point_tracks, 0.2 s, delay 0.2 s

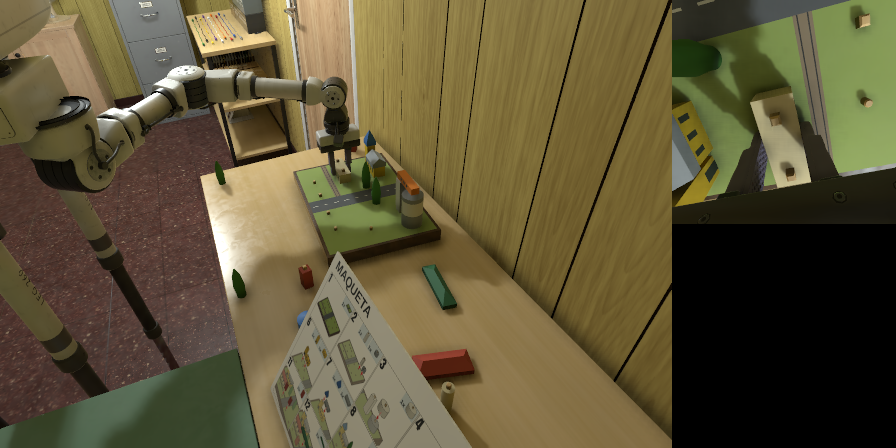R 14 -157 1215, 8 78 62, -96 23 -16, 33. Base. Camera 686, -8 -78 -62
0: (336.4, 129.4, 1.141)
1: (348.7, 166.0, 1.220)
2: (330.8, 169.9, 1.211)
base: (0.000, 0.000, 0.000)

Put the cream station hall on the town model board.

0: (336.4, 130.0, 1.142)
1: (351.2, 166.0, 1.222)
2: (328.3, 171.0, 1.211)
